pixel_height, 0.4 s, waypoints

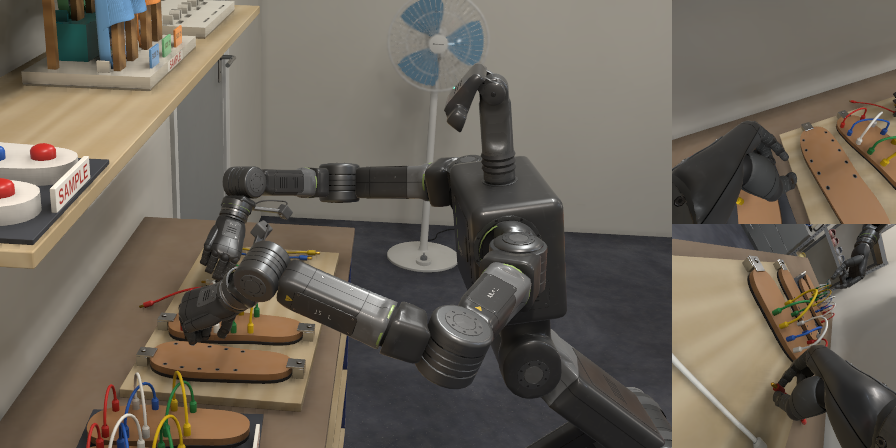R -220 861 1814, -34 94 -1, 5 1 -100, 0, tips 16 37 124, 16 58 125, 7 45 63, -10 43 56, -22 42 51. L -186 759 1418, 4 88 47, 99 0 -10, 10, tips 15 -29 124, 15 -64 126, 6 -44 74, -10 -40 66, -21 -39 60. Base. Camera 911, 1 37 93, 100 -3 0

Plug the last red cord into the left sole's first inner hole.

R222291035500500500500t501518493i503481492m500500500r500500500l501500500 L210330152500500500501t500499500i500499499m500500500l500500500 B500500500
